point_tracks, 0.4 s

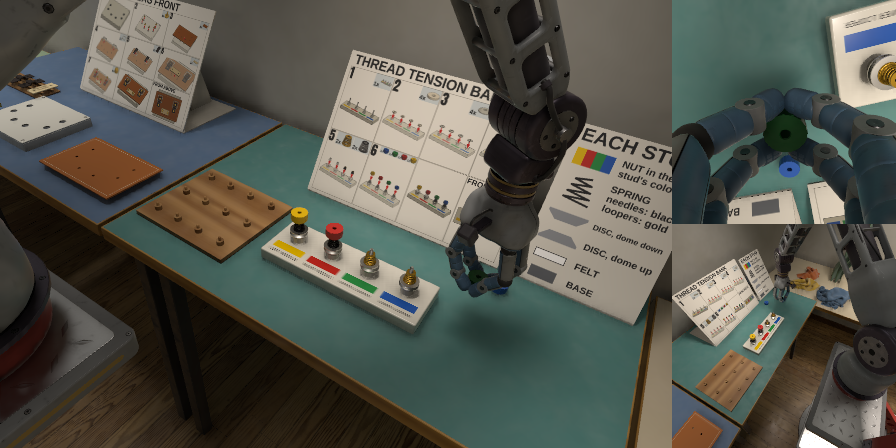R 203 79 668, -6 79 61, -70 -47 53, 0, tips 19 -6 146, 18 8 146, -18 10 145, -18 -9 146. Base. Camera 575, 6 -78 -62
0: (500.8, 210.7, 0.594)
1: (483.2, 282.0, 0.663)
2: (471.1, 274.5, 0.673)
3: (0.019, -0.006, 0.146)
4: (0.018, 0.008, 0.146)
5: (-0.018, 0.010, 0.145)
6: (-0.018, -0.009, 0.146)
base: (0.000, 0.000, 0.000)

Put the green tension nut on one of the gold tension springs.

0: (434.4, 185.5, 0.630)
1: (425.3, 253.4, 0.703)
2: (412.1, 251.0, 0.705)
3: (0.018, -0.004, 0.144)
4: (0.018, 0.003, 0.144)
5: (-0.018, 0.006, 0.144)
6: (-0.018, -0.004, 0.144)
